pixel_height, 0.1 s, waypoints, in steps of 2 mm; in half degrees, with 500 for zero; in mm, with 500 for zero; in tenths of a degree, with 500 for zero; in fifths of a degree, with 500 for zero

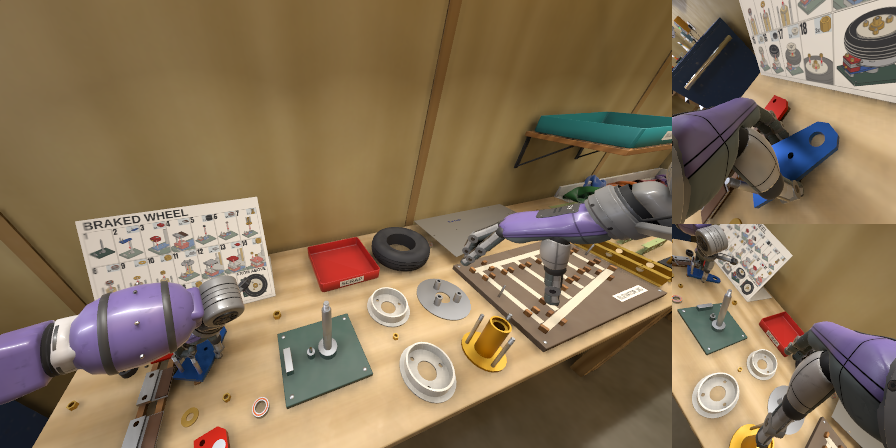R 274 266 258, 0 100 0, -69 0 72, 96, tips 15 -12 123, 21 106 124, 4 106 125, -13 107 122. L -310 536 279, 1 100 -8, 99 -2 -10, 60, tips 15 -10 124, 24 -86 126, 6 -85 125, -10 -40 66. Base. Head 1 33. Camera 1372, 0 54 84, 100 0 0

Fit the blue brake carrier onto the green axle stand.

R505275553t500500500i500500500m500500500r500500500 L202351418500500499499t500501500i500506500m500500500r500499499 B499500500 E501499
